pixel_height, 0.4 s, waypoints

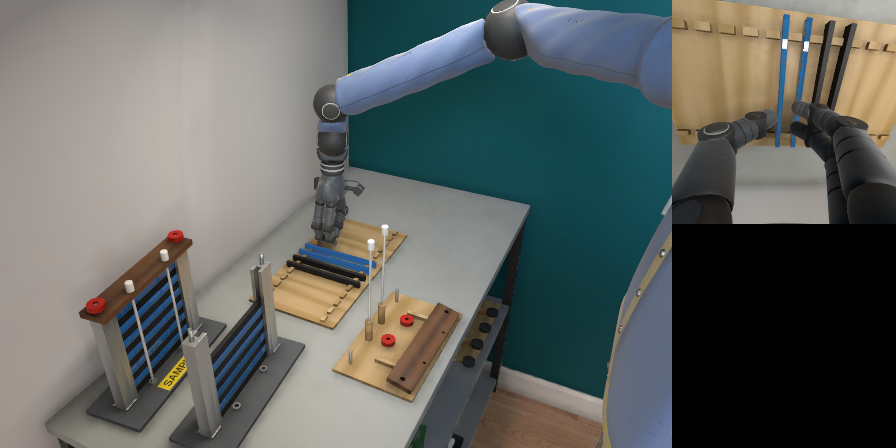R -27 827 1313, -3 100 -7, -46 -8 -89, 17, tips 0 -20 177, 15 19 178, -15 19 178. Base. Camera 907, -1 52 86, 100 2 0

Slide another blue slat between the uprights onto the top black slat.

R332238062501501501501t500500500i500500500m500500500 B500500500
